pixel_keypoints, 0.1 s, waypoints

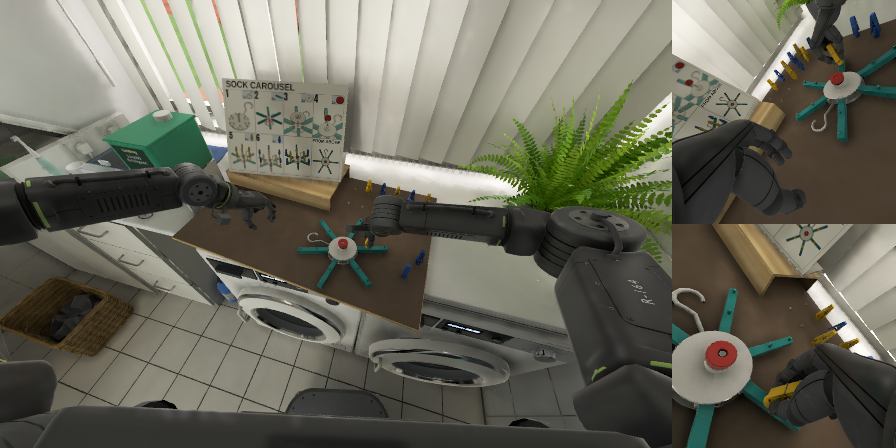R 98 53 651, -1 76 65, 4 -65 76, 5, tips 12 29 105, 20 46 104, 6 47 104, -8 36 47, -18 35 43. L -201 -5 611, 0 65 76, -73 52 -45, 36, tips 12 -15 104, 20 -63 105, 6 -64 105, -8 -34 55, -18 -33 50. Base. Head 2 49. Camera 584, 0 -65 -76

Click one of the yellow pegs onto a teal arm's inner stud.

R537480513533531517532525506t504525489i498492497m499491497r500500500l500500500 L413445502419502504434489498t500500500m500500500r500500500l500500499 B500500500 E498500
